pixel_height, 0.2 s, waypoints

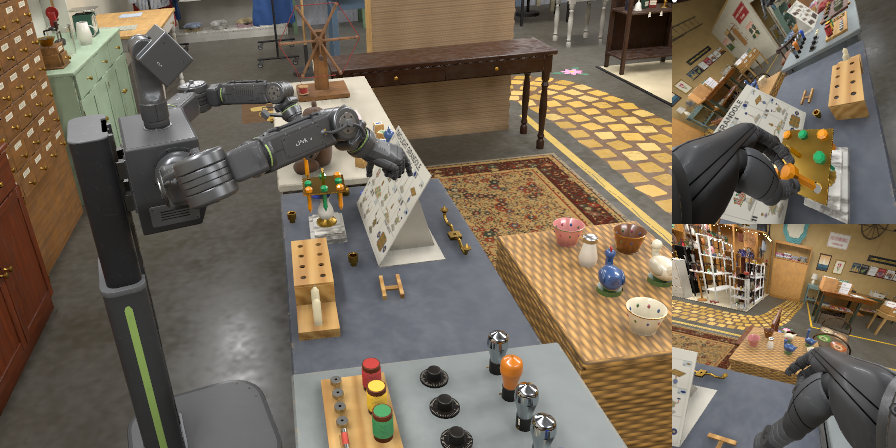R 80 563 1314, 5 87 48, 99 0 -11, 53, tips 12 -5 104, 12 84 105, 5 37 62, -8 34 55, -18 33 50. L -142 714 1849, -1 100 -1, -77 0 64, 16, tips 12 -25 104, 20 -52 105, 5 -53 105, -8 -36 47, -18 -35 43. Base. Camera 961, -3 46 89, 100 7 0

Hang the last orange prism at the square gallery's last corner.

R389172399500500500501t500500500i499499500m500500499l500500499 L305160225499500501485t501489497i499506498m500506498r500500500l500500501 B500500500
